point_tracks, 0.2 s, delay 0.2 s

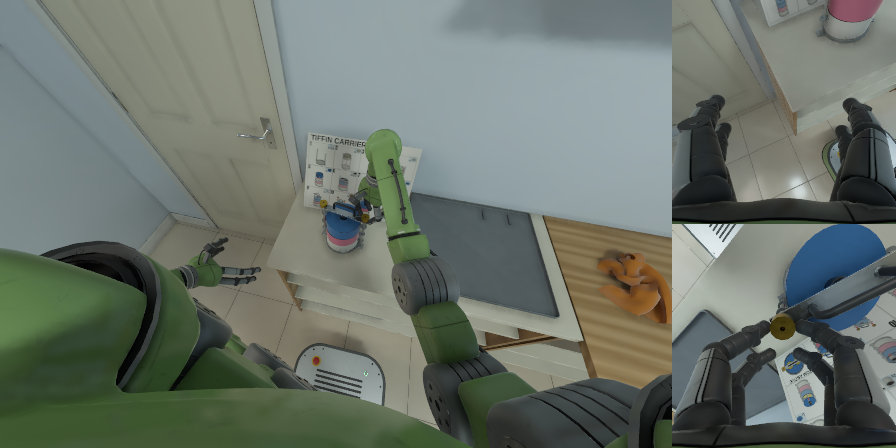R 108 -32 720, 0 56 83, -62 -65 44, 25, tips 19 -21 147, 18 20 146, -18 18 146, -18 -18 146. L -302 109 692, 39 -13 91, 77 58 -24, 126, tips 18 74 147, 18 -74 147, -18 -74 147, -18 74 147. Base. Camera 767, 0 -56 -83
0: (374.2, 187.0, 0.621)
1: (373.6, 217.5, 0.710)
2: (363.8, 208.6, 0.730)
3: (0.019, -0.021, 0.147)
4: (0.018, 0.020, 0.146)
5: (-0.018, 0.018, 0.146)
6: (-0.018, -0.018, 0.146)
10: (200.8, 270.9, 0.582)
11: (253.3, 273.4, 0.674)
12: (221.7, 243.9, 0.709)
13: (0.018, 0.074, 0.147)
14: (0.018, -0.074, 0.147)
15: (-0.018, -0.074, 0.147)
16: (-0.018, 0.074, 0.147)
base: (0.000, 0.000, 0.000)

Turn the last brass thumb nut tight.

0: (376.3, 189.9, 0.614)
1: (370.8, 219.4, 0.705)
2: (369.9, 212.2, 0.721)
3: (0.019, -0.013, 0.144)
4: (0.018, 0.008, 0.143)
5: (-0.018, 0.006, 0.142)
6: (-0.018, -0.006, 0.142)
10: (200.9, 270.9, 0.582)
11: (253.3, 273.4, 0.674)
12: (221.7, 243.9, 0.709)
